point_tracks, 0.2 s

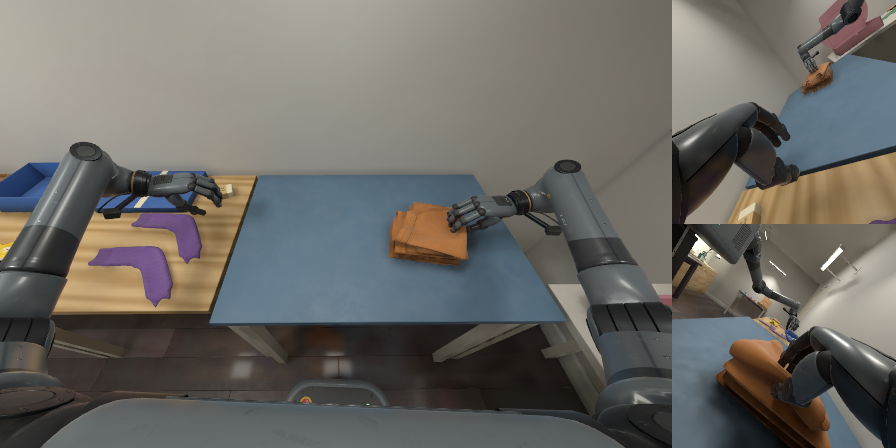R 344 13 625, -56 56 62, -83 -34 -44, 23, tips 17 27 124, 25 66 124, 6 67 124, -14 67 121. L -357 -49 629, 40 48 78, -86 49 14, 39, tips 17 -19 123, 26 -75 125, 6 -75 125, -15 -75 121. Base. Head 2 50. Camera 1341, 0 -64 -77
0: (501.9, 201.2, 0.551)
1: (462.6, 230.2, 0.634)
2: (453.7, 225.2, 0.615)
3: (0.017, 0.027, 0.124)
4: (0.025, 0.066, 0.124)
5: (0.006, 0.067, 0.124)
6: (-0.014, 0.067, 0.121)
10: (165.3, 178.1, 0.536)
11: (199.5, 210.7, 0.633)
12: (216.0, 200.0, 0.625)
13: (0.017, -0.019, 0.123)
14: (0.026, -0.075, 0.125)
15: (0.006, -0.075, 0.125)
16: (-0.015, -0.075, 0.121)
base: (0.000, 0.000, 0.000)
head: (0.034, 0.872)

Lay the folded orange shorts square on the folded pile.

0: (502.3, 201.0, 0.550)
1: (463.3, 230.2, 0.635)
2: (453.5, 224.8, 0.614)
3: (0.017, 0.025, 0.123)
4: (0.025, 0.068, 0.124)
5: (0.006, 0.069, 0.124)
6: (-0.014, 0.069, 0.121)
10: (165.2, 178.1, 0.536)
11: (199.5, 210.7, 0.633)
12: (215.9, 200.0, 0.625)
14: (0.026, -0.074, 0.124)
15: (0.006, -0.074, 0.125)
